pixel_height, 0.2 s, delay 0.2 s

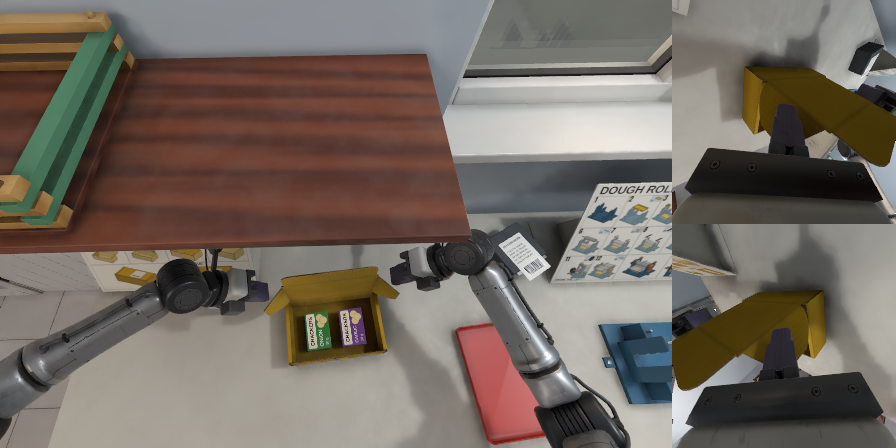R 136 671 214, -64 77 -2, 77 64 3, 0. L -161 671 176, 63 77 13, 75 -64 16, 0. Base. Head 0 63. Camera 846, 0 89 45, 100 0 0

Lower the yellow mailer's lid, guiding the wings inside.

R393277174500500500501 L265293174500500500501 B500500500
